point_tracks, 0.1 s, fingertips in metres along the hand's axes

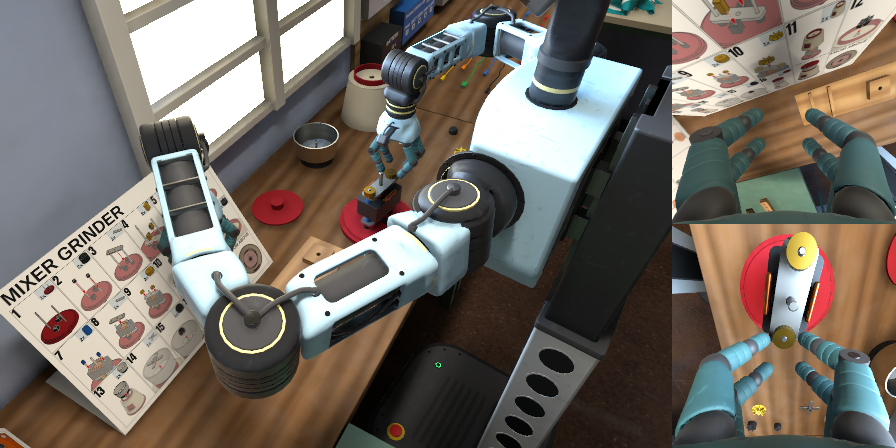R 128 -128 1094, 0 71 71, -88 -34 34, 29, tips 18 -22 131, 19 23 132, -19 21 130, -19 -20 130. L -215 53 820, 1 71 70, 76 -46 46, 43, tips 19 30 131, 19 -30 131, -19 -29 131, -19 30 131. Base. Camera 815, 0 -71 -70
0: (398.9, 116.6, 1.009)
1: (404.2, 167.3, 1.086)
2: (383.7, 160.6, 1.102)
3 thumb: (0.018, -0.022, 0.131)
4 index: (0.019, 0.023, 0.132)
5 middle: (-0.019, 0.021, 0.130)
6 ring: (-0.019, -0.020, 0.130)
10: (187.0, 200.4, 0.736)
11: (219.8, 245.9, 0.835)
12: (185.7, 265.1, 0.806)
13 thumb: (0.019, 0.030, 0.131)
14 index: (0.019, -0.030, 0.131)
15 middle: (-0.019, -0.029, 0.131)
16 ring: (-0.019, 0.030, 0.131)
base: (0.000, 0.000, 0.000)

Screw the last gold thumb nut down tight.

0: (392.6, 116.2, 1.011)
1: (398.9, 162.3, 1.099)
2: (377.2, 164.9, 1.093)
4 index: (0.019, 0.023, 0.131)
5 middle: (-0.019, 0.022, 0.131)
6 ring: (-0.019, -0.023, 0.131)
10: (187.0, 200.4, 0.736)
11: (219.8, 246.0, 0.835)
12: (185.7, 265.2, 0.806)
